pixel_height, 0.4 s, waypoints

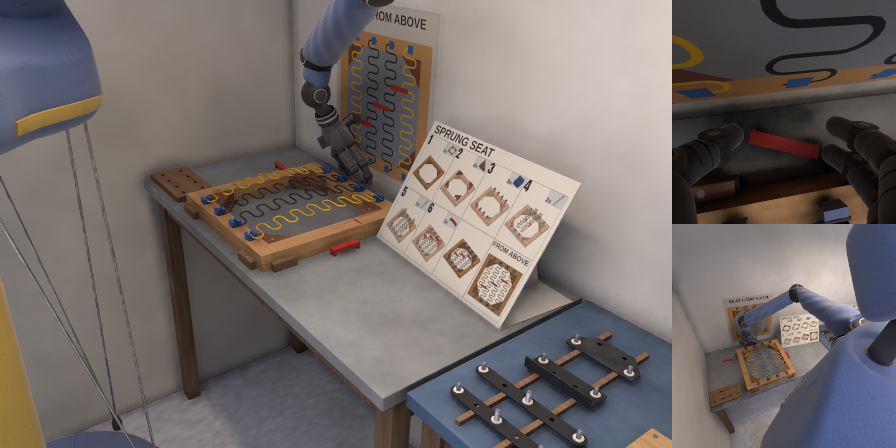R 54 664 1633, 40 91 11, 40 -7 -91, 80, tips 0 -52 177, 15 51 178, -15 51 178. Base. Camera 696, 0 45 89, 100 0 0

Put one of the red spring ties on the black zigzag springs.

R354176026500500500499t500502500i500498500m500498500 B500500500
